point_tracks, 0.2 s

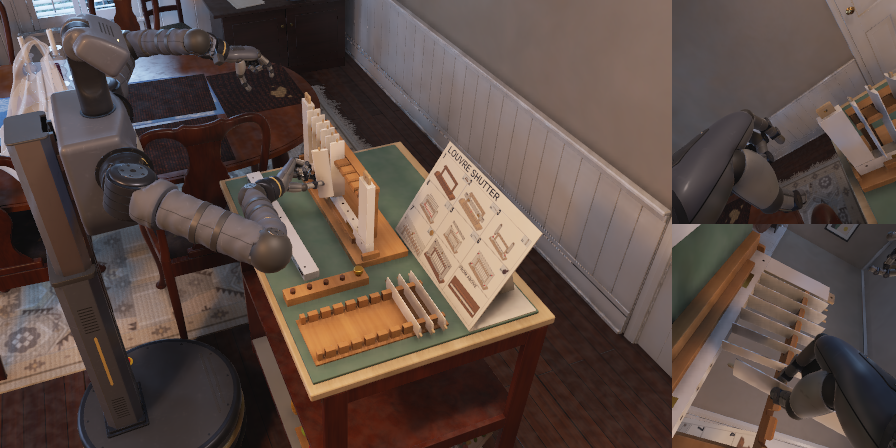R -46 -120 1762, 96 5 28, -17 -70 69, 0, tips 17 38 124, 16 55 126, 7 45 62, -10 43 56, -22 41 51. L -228 -430 1921, 32 63 70, -84 54 -10, 43, tips 15 -7 124, 15 -86 125, 6 -43 74, -10 -40 66, -22 -39 59. Base. Camera 1191, -1 -78 -63
0: (275.0, 176.4, 1.728)
1: (318.7, 181.7, 1.755)
2: (317.6, 177.0, 1.769)
3: (0.017, 0.038, 0.124)
4: (0.016, 0.055, 0.126)
5: (0.007, 0.045, 0.062)
6: (-0.010, 0.043, 0.056)
7: (-0.022, 0.041, 0.051)
10: (241.5, 45.8, 1.836)
11: (249.6, 84.5, 1.918)
12: (267.5, 73.7, 1.924)
13: (0.015, -0.007, 0.124)
14: (0.015, -0.086, 0.125)
15: (0.006, -0.043, 0.074)
16: (-0.010, -0.040, 0.066)
17: (-0.022, -0.039, 0.059)
base: (0.000, 0.000, 0.000)

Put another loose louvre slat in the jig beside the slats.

0: (280.6, 184.9, 1.744)
1: (323.8, 183.2, 1.773)
2: (321.8, 178.9, 1.787)
3: (0.019, 0.051, 0.120)
4: (0.019, 0.040, 0.120)
6: (-0.011, 0.043, 0.055)
7: (-0.021, 0.041, 0.051)
10: (241.5, 45.9, 1.836)
11: (249.6, 84.6, 1.918)
12: (267.5, 73.7, 1.924)
